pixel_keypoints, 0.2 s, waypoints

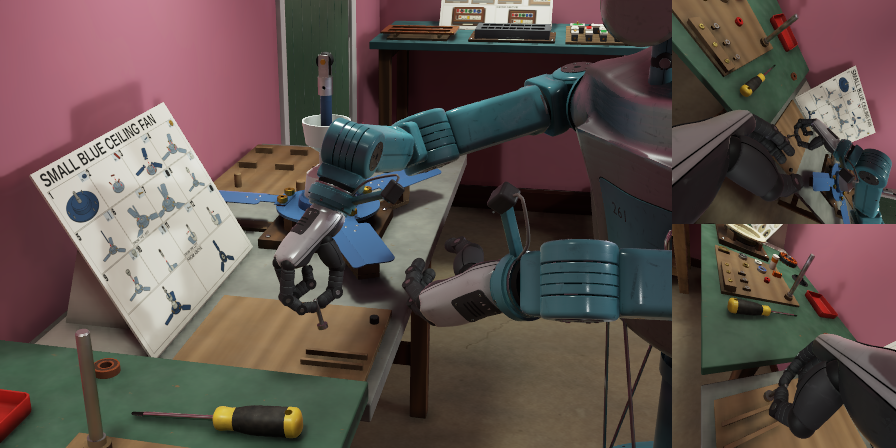R -27 116 1163, 17 95 24, -87 27 -42, 0, tips 17 36 106, 19 52 108, 7 44 63. L 111 39 967, -7 -36 93, 72 -67 -21, 25, tips 15 -26 124, 24 -67 125, 6 -67 126. Base. Camera 616, -2 -93 -36

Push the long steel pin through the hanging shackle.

R452461546492580504478589510t501504499i501497497m500500500 L587607551586519545552560545t500500500i500500500m500500500 B500500500
